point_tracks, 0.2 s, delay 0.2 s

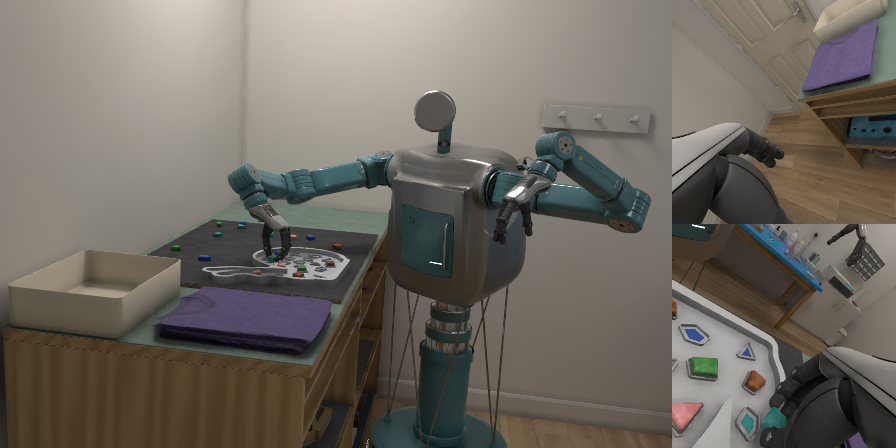R -164 83 1870, -6 98 21, 81 16 -56, 19, tips 15 29 125, 24 63 125, 6 62 126. L 402 23 1573, -5 98 21, 74 -10 66, 96, tips 15 12 123, 21 -106 124, 4 -106 125. Base. Camera 1406, 5 -98 -21
0: (275.6, 210.2, 1.846)
1: (268.4, 252.8, 1.881)
2: (279.6, 255.5, 1.859)
3: (0.015, 0.029, 0.125)
4: (0.024, 0.063, 0.125)
5: (0.006, 0.062, 0.126)
10: (519.1, 180.4, 1.548)
11: (527.7, 230.4, 1.612)
12: (498.1, 236.0, 1.535)
13: (0.015, 0.012, 0.123)
14: (0.021, -0.106, 0.124)
15: (0.004, -0.106, 0.125)
base: (0.000, 0.000, 0.000)

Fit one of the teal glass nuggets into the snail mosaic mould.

0: (278.7, 217.6, 1.854)
1: (273.6, 260.5, 1.884)
2: (280.7, 262.1, 1.872)
3: (0.015, 0.034, 0.124)
4: (0.023, 0.061, 0.125)
5: (0.006, 0.059, 0.124)
10: (519.1, 180.4, 1.548)
11: (527.8, 230.4, 1.612)
12: (498.2, 236.0, 1.535)
